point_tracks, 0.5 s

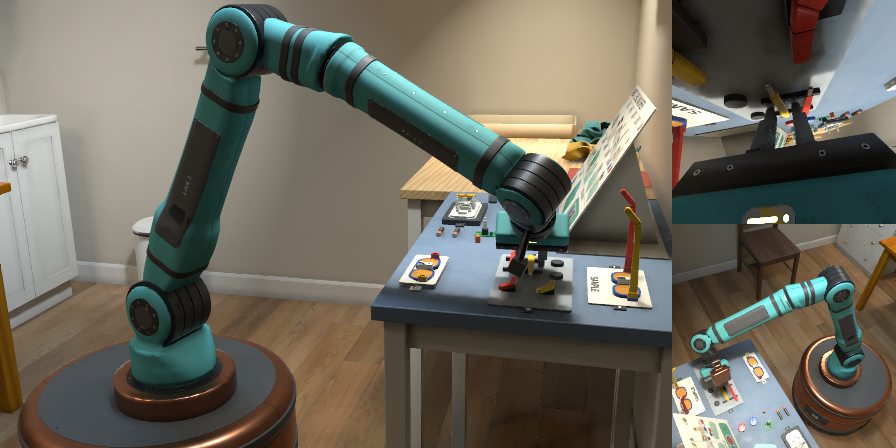R 333 59 1269, 21 49 85, -97 -4 26, 22. Camera 432, -3 -96 -27
0: (531.3, 223.3, 1.167)
1: (542.9, 258.4, 1.263)
2: (517.3, 257.1, 1.274)

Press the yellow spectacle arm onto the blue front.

0: (531.3, 213.6, 1.164)
1: (536.0, 250.0, 1.262)
2: (523.7, 249.4, 1.267)
